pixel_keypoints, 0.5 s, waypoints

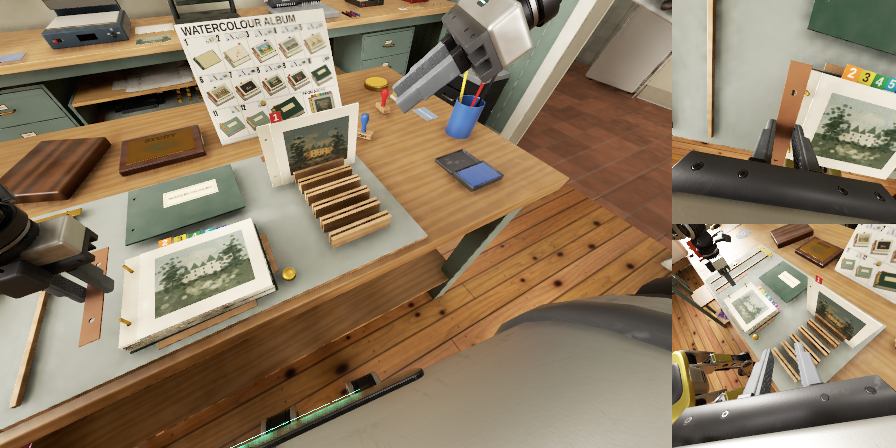R 93 -175 322, -71 41 58, 5 -79 62, 30. L -367 97 360, 0 62 78, 89 -36 28, 23. Base. Head -20 52. Camera 435, 0 -62 -79

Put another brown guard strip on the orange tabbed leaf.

R667183499 L186541538273598519258606538
